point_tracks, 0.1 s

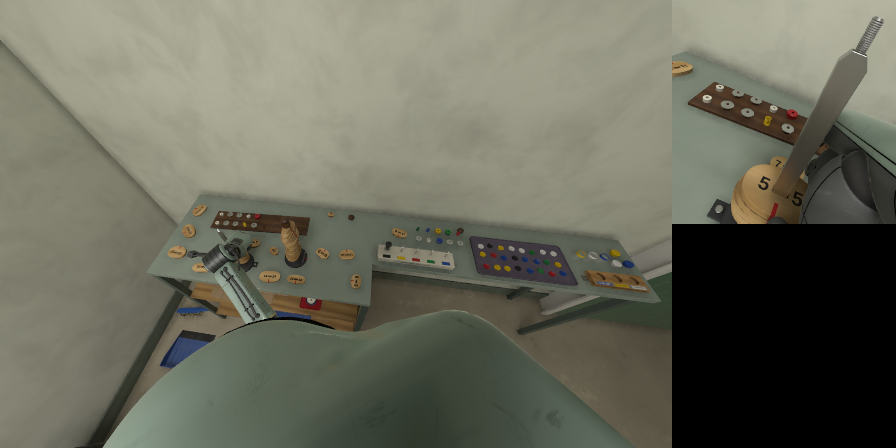R -399 119 906, -28 53 80, 18 -79 58, 30, tips 22 23 129, 22 90 130, 8 53 76, -13 51 67. Base. Head -40 54. Camera 886, 0 -59 -80
0: (233.7, 238.4, 0.810)
1: (233.6, 257.9, 0.892)
2: (238.9, 247.1, 0.921)
3: (0.022, 0.023, 0.129)
4: (0.022, 0.090, 0.130)
5: (0.008, 0.053, 0.076)
6: (-0.013, 0.051, 0.067)
base: (0.000, 0.000, 0.000)
head: (-0.691, 0.936)

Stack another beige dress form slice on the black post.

0: (233.8, 236.6, 0.799)
1: (233.5, 256.5, 0.880)
2: (239.1, 245.5, 0.910)
3: (0.022, 0.022, 0.131)
4: (0.022, 0.091, 0.132)
5: (0.008, 0.053, 0.077)
